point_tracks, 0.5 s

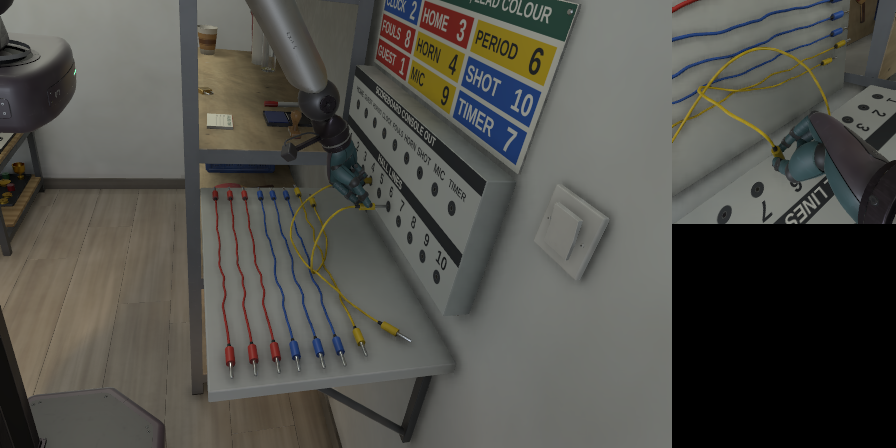R 59 -43 987, 65 76 8, -29 15 94, 3, tips 16 33 124, 16 57 126, 7 45 63, -10 43 56, -22 42 51. Base. Camera 607, 13 -85 -51
0: (325.8, 157.3, 0.977)
1: (365.2, 201.0, 0.976)
2: (361.4, 203.0, 0.998)
3: (0.016, 0.033, 0.124)
4: (0.016, 0.057, 0.126)
5: (0.007, 0.045, 0.063)
6: (-0.010, 0.043, 0.056)
7: (-0.022, 0.042, 0.051)
base: (0.000, 0.000, 0.000)

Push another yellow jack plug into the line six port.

0: (336.5, 157.2, 0.983)
1: (375.2, 200.9, 0.983)
2: (371.6, 202.8, 1.002)
3: (0.018, 0.050, 0.119)
4: (0.019, 0.040, 0.120)
6: (-0.010, 0.044, 0.056)
